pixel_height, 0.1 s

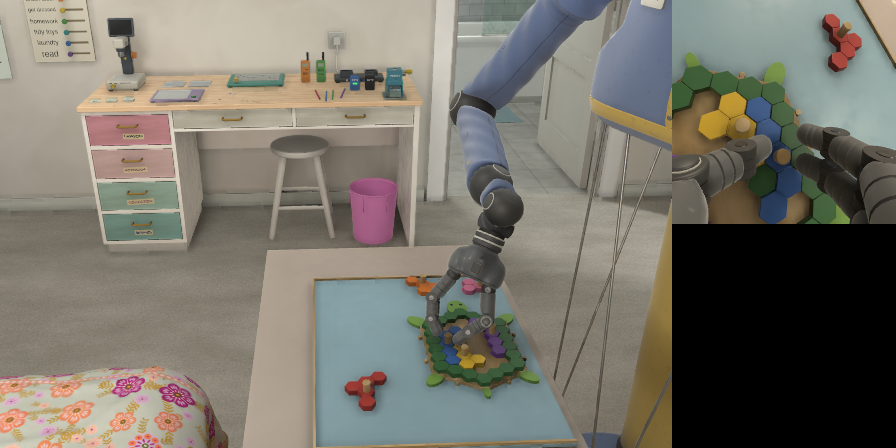R 215 774 1128, -40 85 -35, -87 -24 42, 22, tips 0 -23 177, 15 21 178, -15 22 178. Camera 833, 0 43 90, 100 1 0

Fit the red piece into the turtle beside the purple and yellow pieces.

R448325070500501500501t500499500i500500500m500500500
